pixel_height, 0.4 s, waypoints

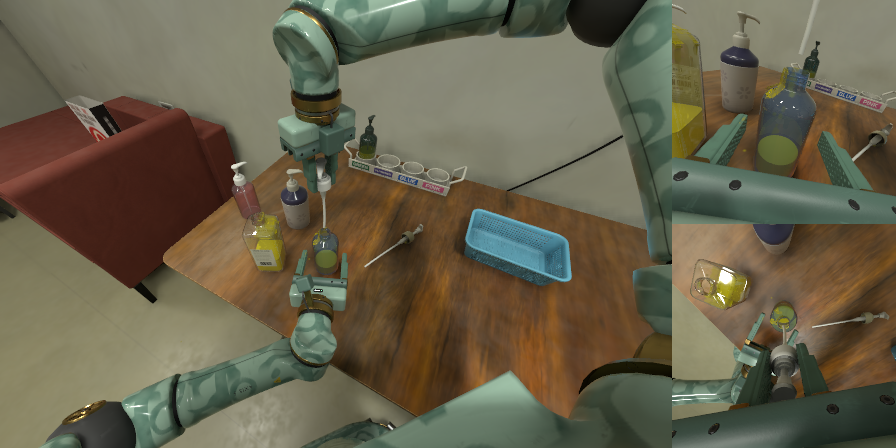R -26 277 355, 1 100 0, 80 0 60, 29. L -27 480 326, 8 13 99, 100 2 -8, 83. Base. Head -20 48. Camera 557, 0 74 67, 100 0 0

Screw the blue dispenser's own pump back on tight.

R321180279500500500494 L325246072500500500501 B500500500 E501500
